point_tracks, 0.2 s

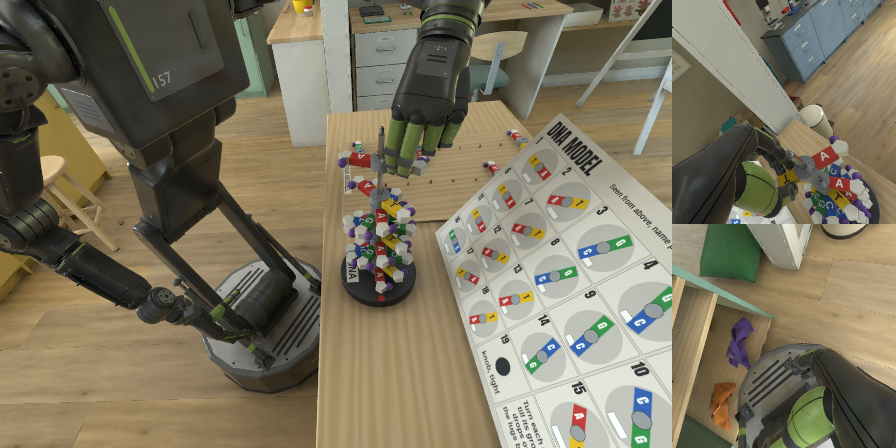R -266 249 856, 58 -19 79, 18 98 10, 96, tips 15 -12 123, 21 106 124, 4 106 125, -13 107 122, -28 104 102. L 87 -83 402, -2 70 72, 33 -67 66, 11, tips 15 -34 124, 24 -59 126, 7 -59 125, -10 -43 56, -22 -42 51. Base. Camera 1307, -8 -70 -71
0: (200.1, 332.4, 0.761)
1: (235.5, 292.3, 0.850)
2: (244.3, 331.6, 0.862)
3: (0.015, -0.012, 0.123)
4: (0.021, 0.106, 0.124)
5: (0.004, 0.106, 0.125)
6: (-0.013, 0.107, 0.122)
7: (-0.028, 0.104, 0.102)
10: (421.2, 61.8, 0.315)
11: (403.2, 153.9, 0.412)
12: (398.8, 166.5, 0.391)
13: (0.015, -0.034, 0.124)
14: (0.024, -0.059, 0.126)
15: (0.007, -0.059, 0.125)
16: (-0.010, -0.043, 0.056)
17: (-0.022, -0.042, 0.051)
base: (0.000, 0.000, 0.000)

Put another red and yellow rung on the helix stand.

10: (418.5, 93.0, 0.338)
11: (401.4, 175.8, 0.430)
12: (398.4, 184.1, 0.417)
13: (0.017, -0.052, 0.117)
14: (0.022, -0.049, 0.121)
15: (0.006, -0.050, 0.121)
16: (-0.011, -0.042, 0.056)
